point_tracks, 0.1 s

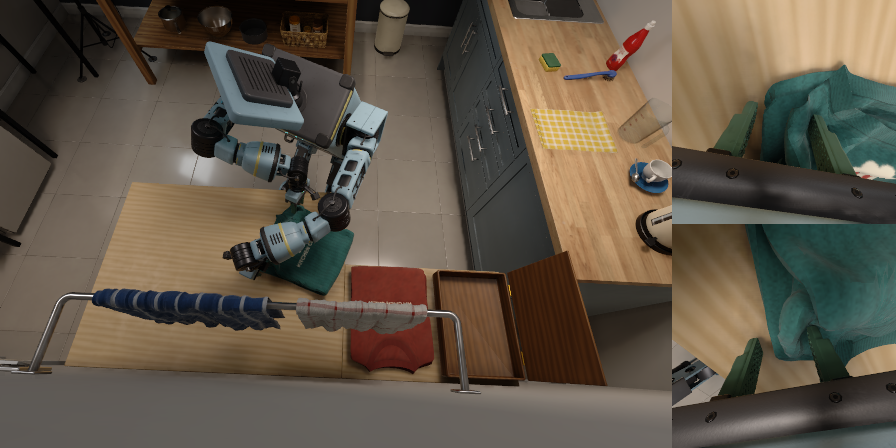R -154 -73 1245, -11 55 83, -41 73 -54, 48. L -271 154 1139, 4 26 96, 42 -88 22, 55. Base. Camera 1131, 4 -42 -91
0: (296.9, 185.4, 1.146)
1: (300.6, 199.1, 1.264)
2: (292.5, 210.9, 1.227)
10: (251.7, 260.0, 1.023)
11: (266.3, 255.6, 1.147)
12: (256.5, 274.1, 1.131)
base: (0.000, 0.000, 0.000)

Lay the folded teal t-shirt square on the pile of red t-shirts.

0: (296.9, 185.7, 1.147)
1: (300.6, 199.3, 1.265)
2: (292.5, 211.2, 1.228)
10: (251.8, 260.0, 1.025)
11: (266.3, 255.7, 1.149)
12: (256.7, 274.2, 1.132)
